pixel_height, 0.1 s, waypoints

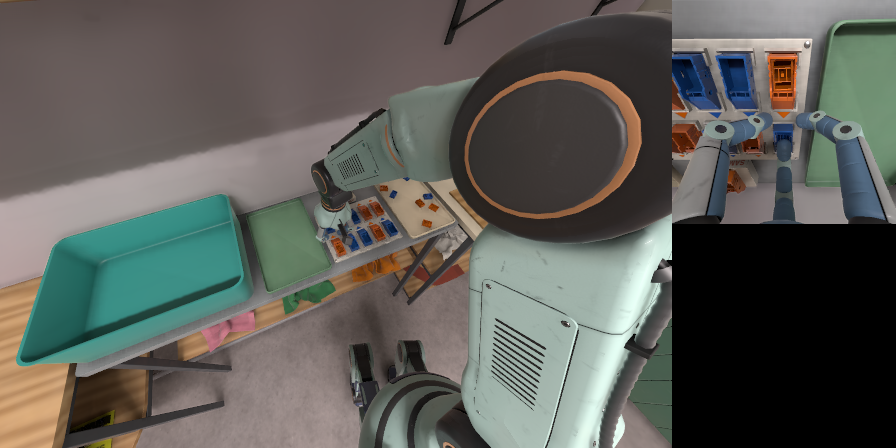R -13 560 357, -5 99 11, -99 -6 12, 31, tips 0 -24 147, 21 12 146, -20 12 145. Camera 592, 0 83 56, 100 0 0

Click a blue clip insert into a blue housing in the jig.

R331233016499500500501t500499500i500500500m499500501
